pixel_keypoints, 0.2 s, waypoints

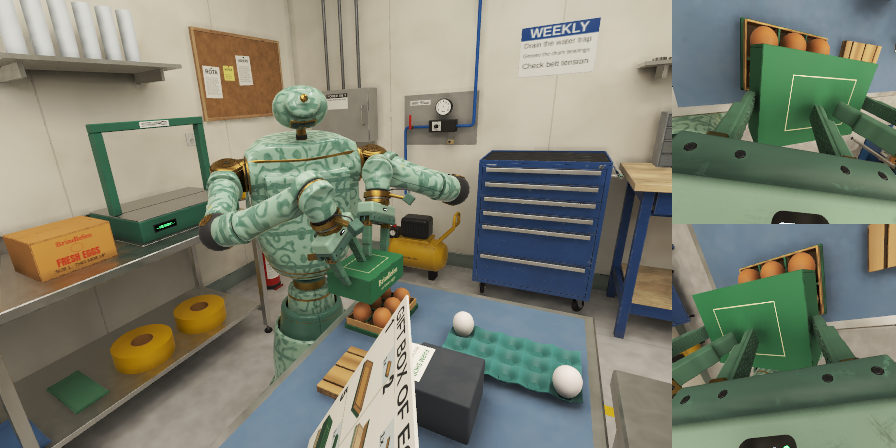R 39 102 825, 41 78 47, -46 62 -63, 66. L 101 71 913, -3 99 -10, -63 -10 -77, 67. Base. Camera 501, -6 -95 -31

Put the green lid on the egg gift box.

R495503501524546499509582505 L540470499530539502547541495 B500500500
